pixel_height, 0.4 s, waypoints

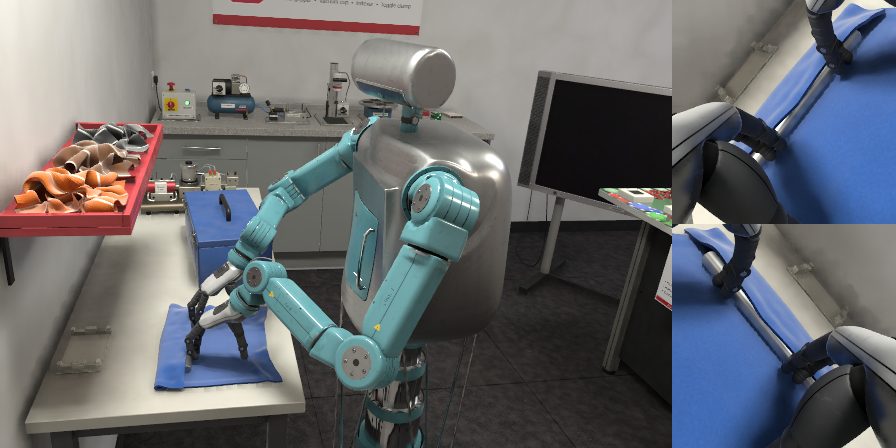R -232 742 1207, 3 100 1, -92 3 -40, 90, tips 15 -6 124, 21 99 126, 4 100 126. L -205 742 1066, 3 100 1, 100 -3 -4, 90, tips 15 6 124, 21 -99 126, 4 -98 125. Base. Camera 768, 2 37 93, 100 -6 0

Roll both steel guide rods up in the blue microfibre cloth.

R212314033500500500499t500500500i500499500m500500500 L212349033500500500501t500500500i500500500m500497500 B500500500
